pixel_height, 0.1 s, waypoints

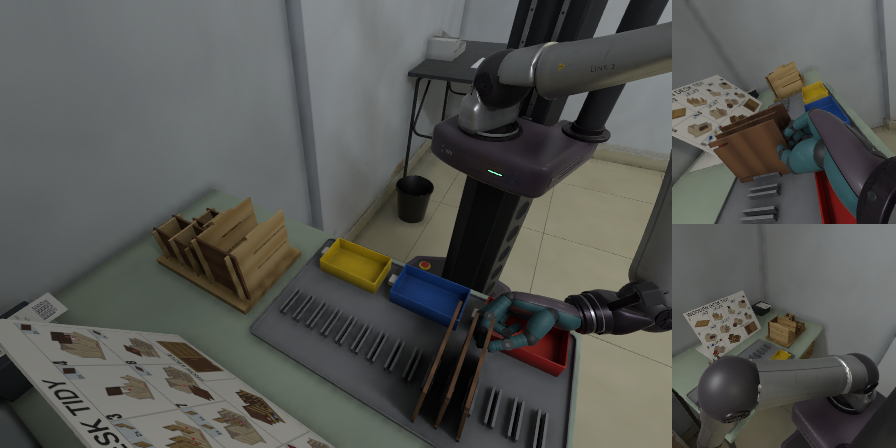R 220 491 260, -74 40 -54, -63 -15 76, 0, tips 17 48 120, 21 62 126, 3 61 126, -10 40 66, -21 39 59. Base. Camera 558, -3 66 75, 100 5 0

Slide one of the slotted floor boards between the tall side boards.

R494339084512500493500t501510495i500493498m500494497r500500500l500500500 B500501500
